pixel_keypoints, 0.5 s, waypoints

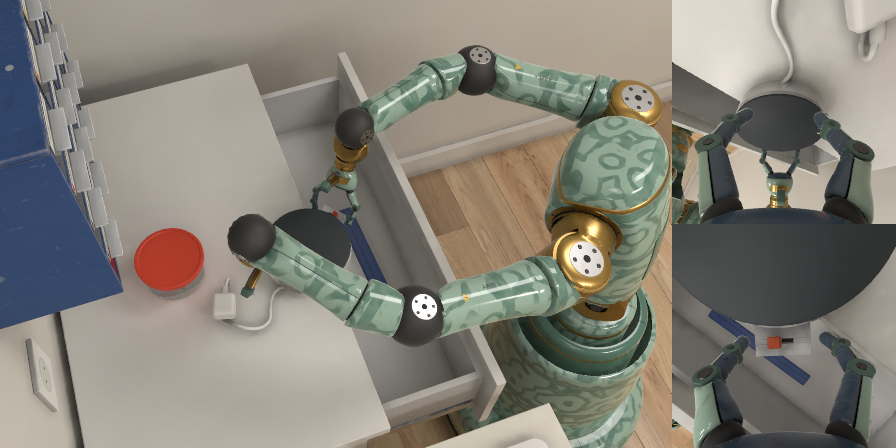R -7 -19 1362, -22 81 55, -87 -41 26, 56, tips 0 -34 97, 0 33 97. L -95 75 1223, 12 32 94, -86 -44 26, 48, tips 0 30 96, 0 -29 97. Camera 1357, 0 -52 -85

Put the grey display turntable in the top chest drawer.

R511399504512497505479473503t500504500i500495500 L426553527423568524460599524t500500500i500500500
